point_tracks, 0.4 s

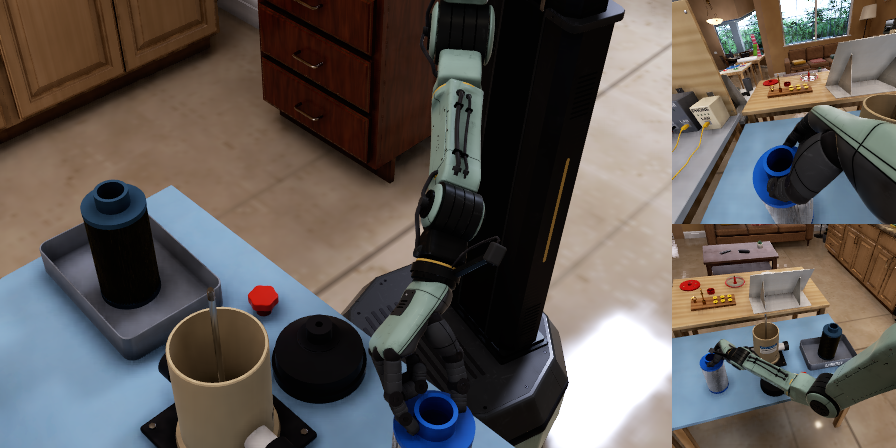R 124 240 1125, 31 95 5, -89 31 -34, 31, tips 19 21 148, 19 89 150, 8 52 88, -13 48 79. Camera 1155, 1 -74 -67
0: (403.3, 321.5, 1.120)
1: (448.7, 402.6, 1.134)
2: (414.8, 417.7, 1.117)
3: (0.019, 0.021, 0.148)
4: (0.019, 0.089, 0.150)
5: (0.008, 0.052, 0.088)
6: (-0.013, 0.048, 0.079)

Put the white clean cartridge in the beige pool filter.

0: (403.7, 306.6, 1.103)
1: (444.2, 391.6, 1.114)
2: (420.7, 401.8, 1.102)
3: (0.021, 0.043, 0.144)
4: (0.022, 0.068, 0.146)
5: (0.008, 0.051, 0.082)
6: (-0.013, 0.049, 0.074)
